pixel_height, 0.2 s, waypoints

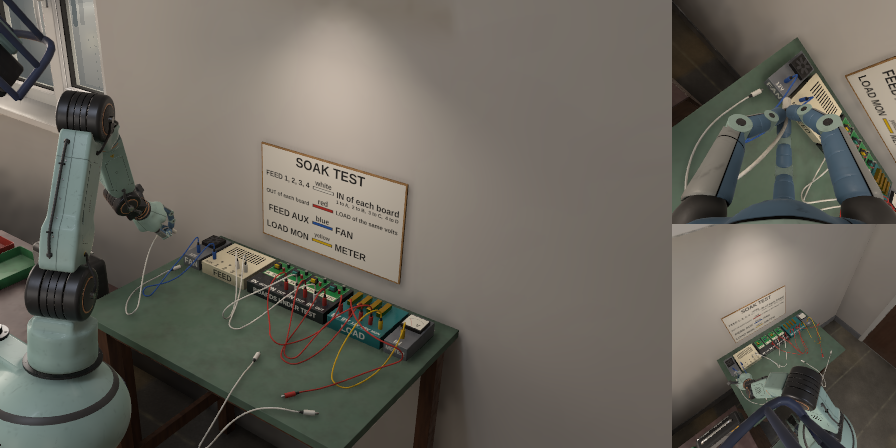R -459 948 1830, 27 69 67, 96 -14 -24, 1, tips 0 -6 146, 10 6 148, -7 4 146. Base. Camera 1131, 1 45 89, 100 -3 0

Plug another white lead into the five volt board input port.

R170219222500499501499t500505497i491495495m511499495 B500500500
